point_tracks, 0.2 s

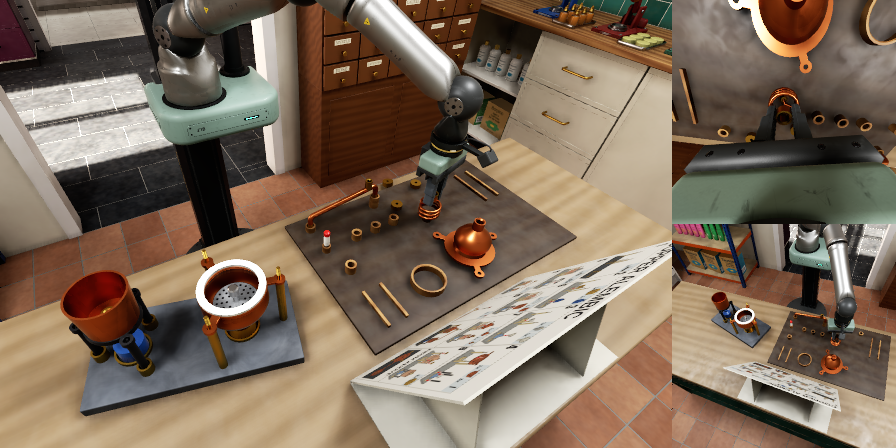R 211 -60 813, -4 72 69, -70 48 -53, 22. Base. Camera 588, 4 -72 -69
0: (445.0, 148.2, 0.730)
1: (437.0, 191.3, 0.824)
2: (426.4, 199.7, 0.802)
base: (0.000, 0.000, 0.000)

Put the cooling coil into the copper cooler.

0: (446.8, 141.2, 0.718)
1: (435.7, 187.8, 0.807)
2: (430.6, 191.8, 0.796)
